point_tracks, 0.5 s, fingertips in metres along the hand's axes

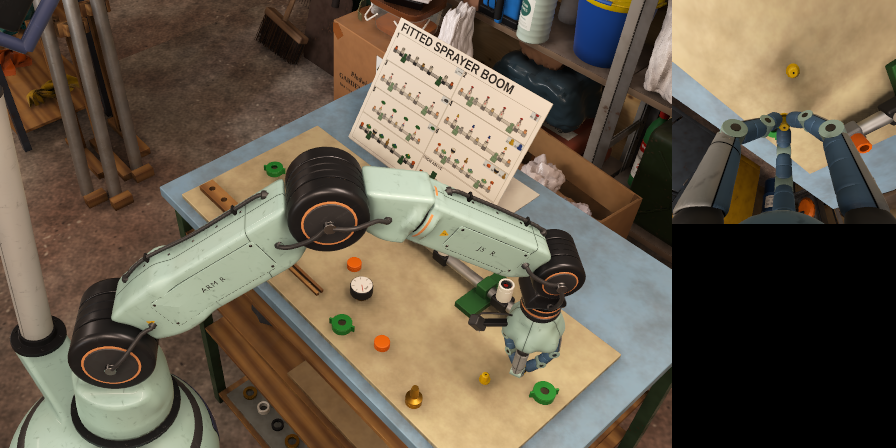R 306 232 1216, 0 70 71, 50 -62 61, 7, tips 0 -11 146, 10 6 147, -10 6 146. Base. Camera 1104, 0 -70 -71
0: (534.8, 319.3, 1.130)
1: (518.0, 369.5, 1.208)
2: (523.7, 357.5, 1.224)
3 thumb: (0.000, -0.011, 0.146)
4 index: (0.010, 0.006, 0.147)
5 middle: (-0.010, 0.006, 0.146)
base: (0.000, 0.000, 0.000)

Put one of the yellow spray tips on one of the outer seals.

0: (528.1, 251.5, 1.179)
1: (513.0, 302.5, 1.258)
2: (517.1, 294.5, 1.270)
3 thumb: (0.000, 0.001, 0.140)
4 index: (-0.006, -0.004, 0.136)
5 middle: (0.006, -0.004, 0.136)
